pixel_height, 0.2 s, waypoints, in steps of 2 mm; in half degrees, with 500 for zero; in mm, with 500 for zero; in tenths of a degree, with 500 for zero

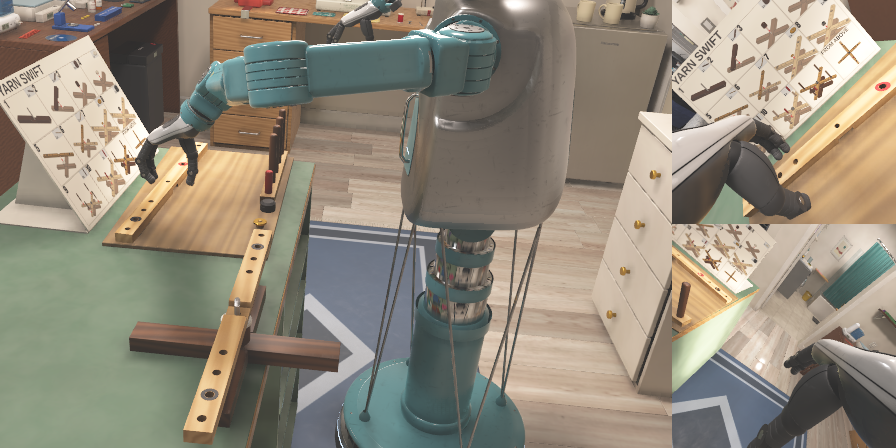R 75 421 1786, 0 100 0, -98 0 19, 96, tips 15 -12 123, 21 106 124, 4 106 125. L -277 555 1234, 2 100 1, 99 -1 -11, 58, tips 15 -10 124, 24 -84 125, 7 -83 125. Base. Camera 1436, 4 46 89, 100 -8 0

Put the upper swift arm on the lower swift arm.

R351053508500500500500t500500500i500500500 L166170437500500501500t500499500i500500500m500500500 B500500500
